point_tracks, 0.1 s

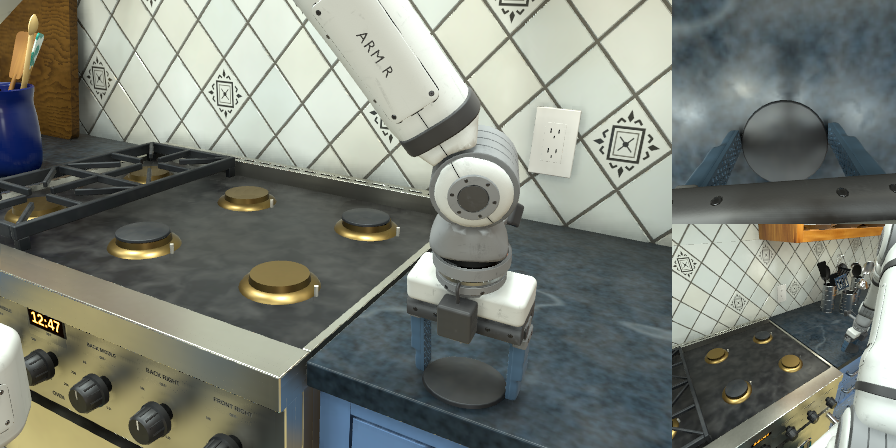R 135 150 618, 8 85 52, 86 20 -46, 85. Camera 369, 3 -94 -35
0: (469.7, 274.9, 0.556)
1: (418.6, 353.7, 0.642)
2: (516.9, 385.4, 0.594)

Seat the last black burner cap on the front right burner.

0: (470.9, 270.3, 0.554)
1: (424.2, 351.7, 0.638)
2: (513.5, 379.9, 0.594)
